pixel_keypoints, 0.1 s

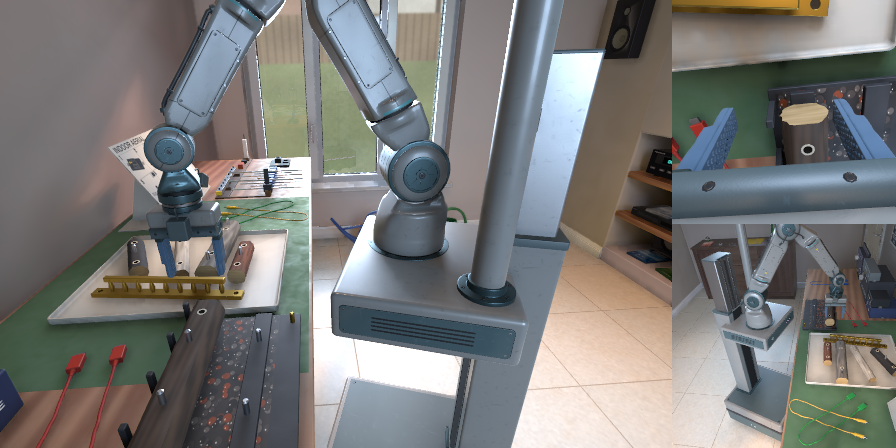R -258 82 648, 2 92 40, 100 -4 4, 80. Base. Camera 461, -2 -91 -41

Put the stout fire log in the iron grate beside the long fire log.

R355459586341546580391541580 B500500500
